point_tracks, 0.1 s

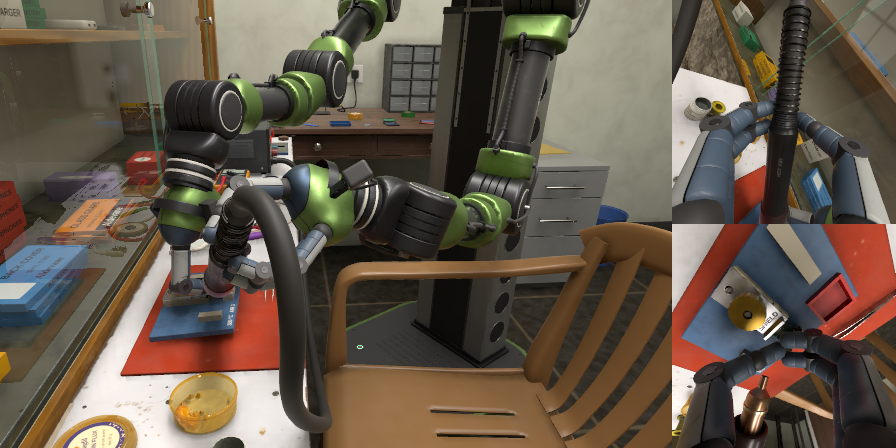R -153 89 619, 21 89 40, 53 -45 72, 0, tips 0 -7 130, 12 5 130, -12 4 130. L -95 23 416, -68 39 -62, -56 -82 10, 20, tips 0 19 145, 12 -17 145, -12 -19 145. Base. Camera 348, 2 -93 -38
0: (189.8, 208.6, 0.571)
1: (214.8, 294.5, 0.612)
2: (225.4, 286.2, 0.626)
3: (0.000, -0.007, 0.130)
4: (0.012, 0.005, 0.130)
5: (-0.012, 0.004, 0.130)
10: (321.8, 200.7, 0.491)
11: (216.0, 230.0, 0.418)
12: (240.2, 267.5, 0.414)
13: (0.000, 0.019, 0.145)
14: (0.012, -0.017, 0.145)
15: (-0.012, -0.019, 0.145)
base: (0.000, 0.000, 0.000)

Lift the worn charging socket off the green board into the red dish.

0: (189.8, 197.0, 0.572)
1: (214.6, 283.6, 0.613)
2: (225.2, 275.6, 0.627)
3: (0.000, -0.004, 0.128)
4: (0.012, 0.005, 0.129)
5: (-0.012, 0.003, 0.130)
10: (321.8, 200.2, 0.491)
11: (220.4, 235.7, 0.418)
12: (235.7, 259.6, 0.415)
13: (0.000, -0.009, 0.132)
14: (0.012, 0.003, 0.137)
15: (-0.012, 0.009, 0.131)
